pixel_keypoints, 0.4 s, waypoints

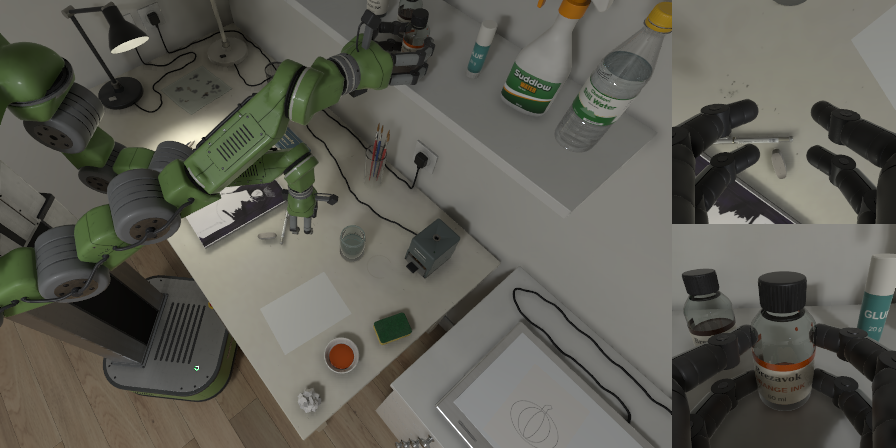R 135 -313 695, 77 -47 43, 63 67 -38, 34, tips 19 -25 145, 18 25 146, -18 25 146, -18 -25 146. L -84 -7 1092, 1 50 86, -16 85 -50, 36, tips 19 26 146, 18 -26 146, -18 -26 147, -18 26 147. Camera 1081, -1 -50 -87

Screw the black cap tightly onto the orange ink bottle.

R525271512567232508582248517t499534482i499453473m499454474r499548471 L465458500467506502470484498t500500500i500500500m500500500r500500500
